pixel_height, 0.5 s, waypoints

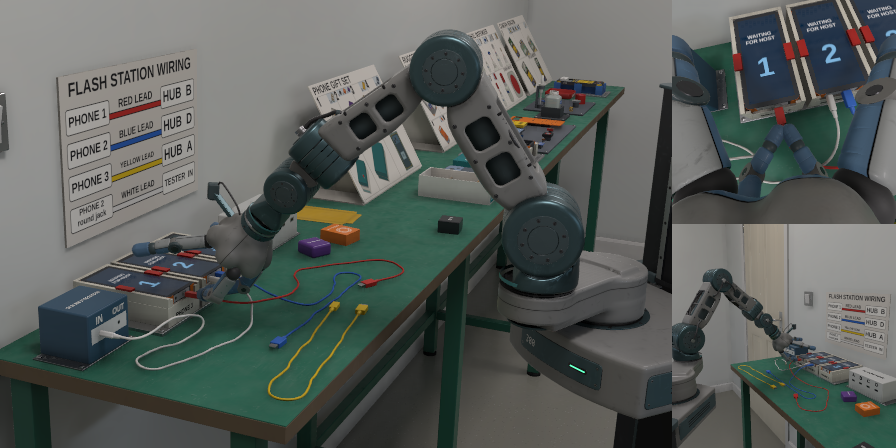R -196 584 1533, -55 77 34, 84 49 25, 116, tips 0 -126 136, 128 0 134, 0 8 153, -10 0 154. Base. Camera 645, 1 29 96, 100 -3 0

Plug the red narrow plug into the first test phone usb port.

R197284064501500501485t500501500i500500500m500485490r514500491 B500500500
